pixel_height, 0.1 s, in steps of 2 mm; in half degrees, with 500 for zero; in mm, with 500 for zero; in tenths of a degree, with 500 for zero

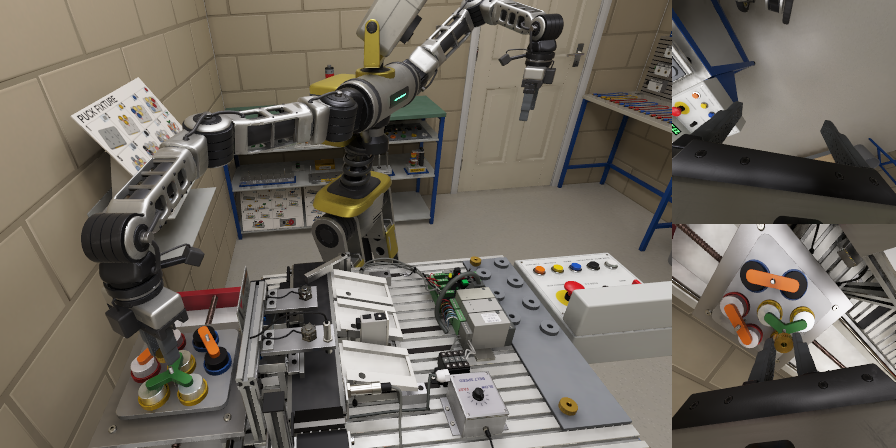R -282 464 396, 0 100 0, 87 0 -50, 25. L 527 322 1086, 0 100 0, 52 0 85, 110. Base. Camera 1485, -2 53 85, 100 4 0

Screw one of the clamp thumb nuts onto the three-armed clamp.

R165355505500500500492 L527110581 B500500500
